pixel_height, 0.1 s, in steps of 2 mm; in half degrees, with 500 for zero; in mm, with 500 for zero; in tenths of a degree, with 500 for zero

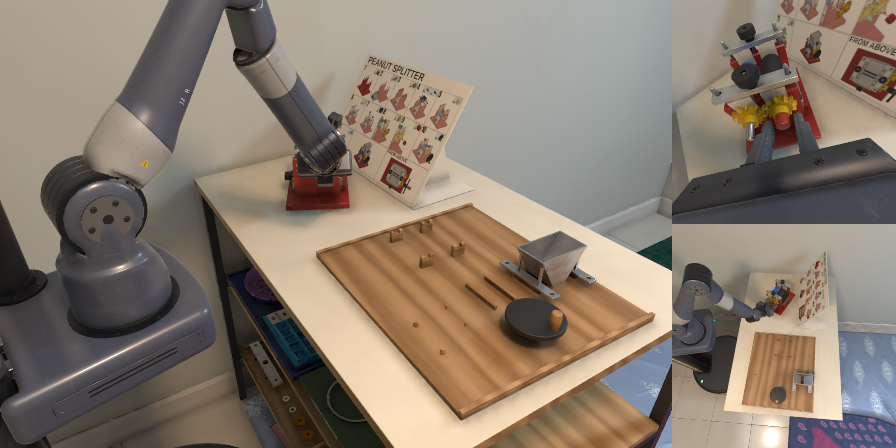R -39 480 1038, -2 59 81, 100 0 2, 30. Base. Camera 1423, -2 51 86, 100 3 0

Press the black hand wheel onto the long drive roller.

R325171473 B500500500
